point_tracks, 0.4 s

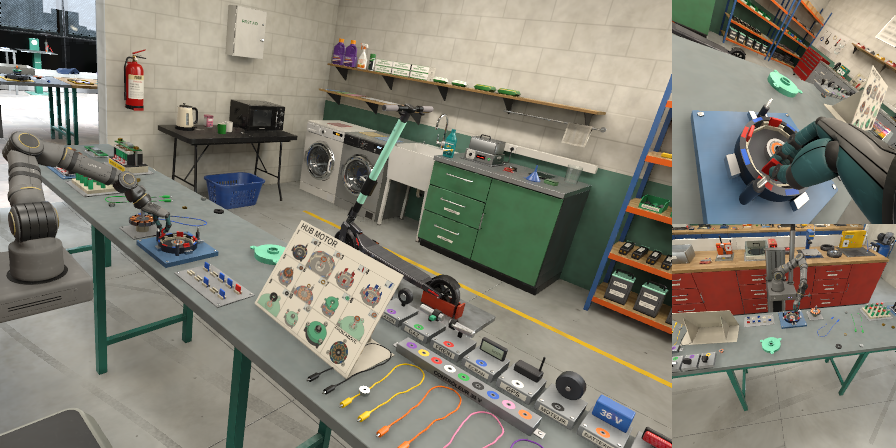R -636 20 1728, -3 86 52, 99 11 -12, 0, tips 12 33 104, 19 45 106, 6 45 106. Base. Camera 773, 15 -93 -34
0: (157.2, 199.7, 1.666)
1: (160.0, 228.1, 1.729)
2: (165.1, 228.7, 1.727)
3: (0.012, 0.033, 0.104)
4: (0.019, 0.045, 0.106)
5: (0.006, 0.045, 0.106)
base: (0.000, 0.000, 0.000)

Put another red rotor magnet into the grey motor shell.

0: (158.0, 201.8, 1.667)
1: (159.9, 229.8, 1.731)
2: (165.0, 230.6, 1.728)
3: (0.013, 0.053, 0.096)
4: (0.017, 0.033, 0.101)
5: (0.005, 0.036, 0.101)
